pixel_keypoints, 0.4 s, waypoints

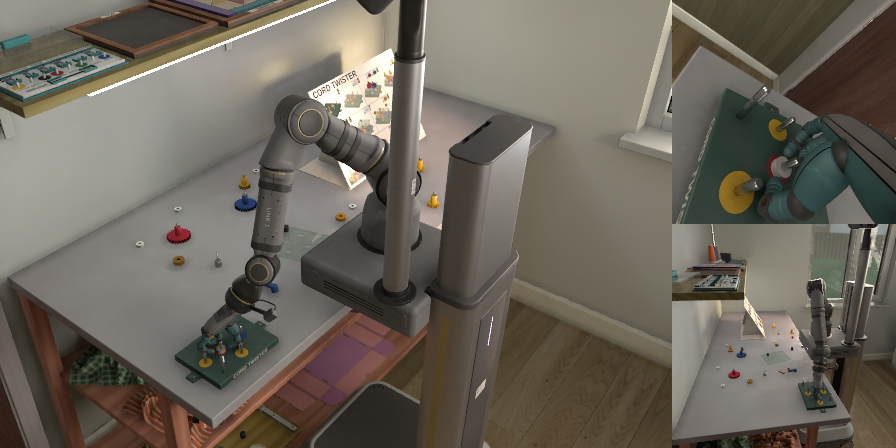R -247 272 1539, -2 83 56, -93 20 -32, 16, tips 14 18 90, 14 58 92, 5 37 59. Base. Camera 1110, 0 -82 -57

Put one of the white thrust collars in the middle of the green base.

R380621496394680497374688496t500500500i499503500m500501505
